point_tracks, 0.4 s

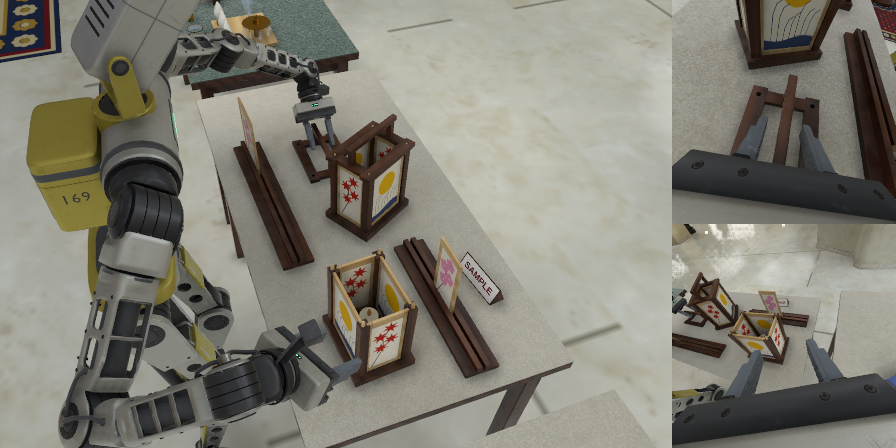R -1 187 858, 57 -4 82, 71 51 -47, 60. L -38 -227 1650, 24 97 5, -94 25 -23, 45. Base. Camera 1860, 0 -67 -74
0: (281.5, 370.5, 0.760)
1: (315.5, 333.6, 0.877)
2: (354.5, 367.4, 0.839)
10: (311.2, 101.0, 1.643)
11: (310.6, 145.1, 1.642)
12: (332.5, 140.1, 1.657)
base: (0.000, 0.000, 0.000)

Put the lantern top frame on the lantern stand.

0: (281.4, 370.5, 0.760)
1: (315.4, 333.6, 0.877)
2: (354.4, 367.4, 0.839)
10: (311.1, 100.7, 1.642)
11: (313.8, 144.1, 1.644)
12: (329.3, 140.5, 1.654)
